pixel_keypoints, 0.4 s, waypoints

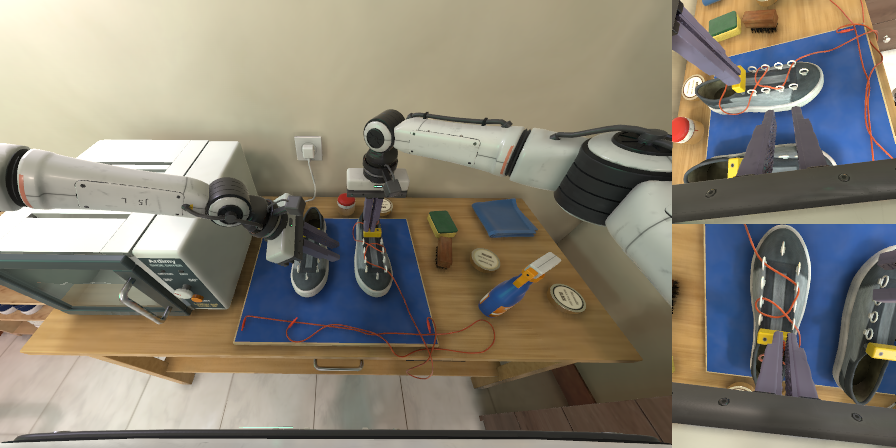R 88 4 618, 0 67 75, -100 -1 0, 5. L -7 62 546, 62 37 69, 5 86 -51, 22. Base. Head 0 49. Camera 609, 0 -66 -75

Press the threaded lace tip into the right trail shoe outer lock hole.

R537456519535506516528506516 L458511501 B500500500 E500499
